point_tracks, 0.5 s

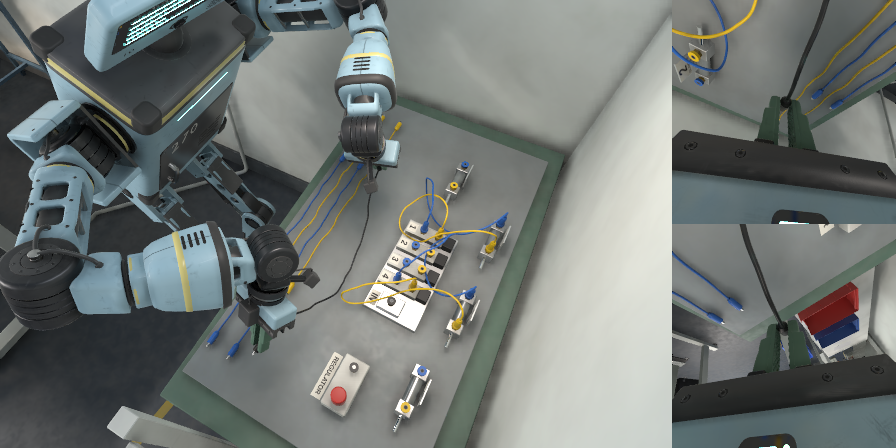R -140 217 785, -19 82 54, 68 50 -53, 11. L 104 -141 1002, 26 14 96, -94 -17 28, 11. Base. Camera 939, -1 -52 -86
0: (265.8, 292.8, 0.721)
1: (254.3, 335.0, 0.793)
2: (264.2, 346.0, 0.777)
10: (369.8, 147.6, 0.887)
11: (372.6, 162.4, 1.006)
12: (385.5, 164.2, 0.997)
base: (0.000, 0.000, 0.000)

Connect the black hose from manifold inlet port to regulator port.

0: (261.9, 301.0, 0.682)
1: (276.3, 333.4, 0.775)
2: (279.8, 342.5, 0.761)
10: (371.2, 150.4, 0.846)
11: (373.9, 186.3, 0.948)
12: (382.9, 185.2, 0.944)
